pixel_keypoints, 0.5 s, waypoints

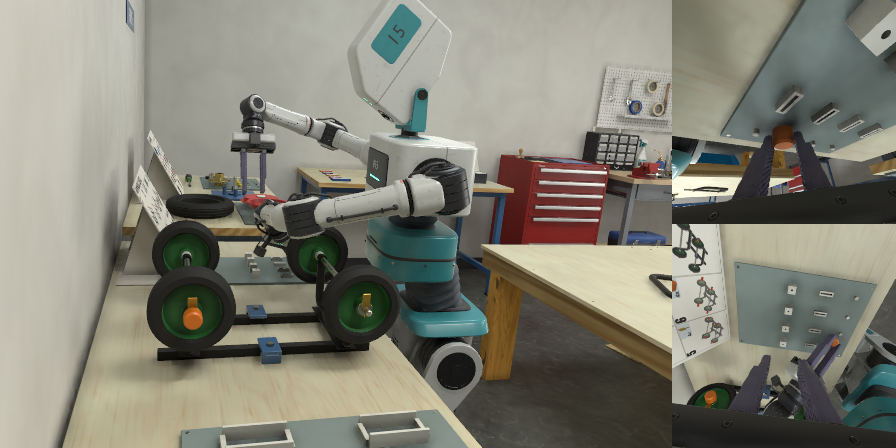R -243 -104 1736, 4 98 -19, 96 2 28, 41. L -90 124 1742, 35 59 73, -82 -18 54, 31. Base. Camera 533, 8 -97 -22

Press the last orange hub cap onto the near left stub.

R417388500 L460478466472514465478517474 B500500500
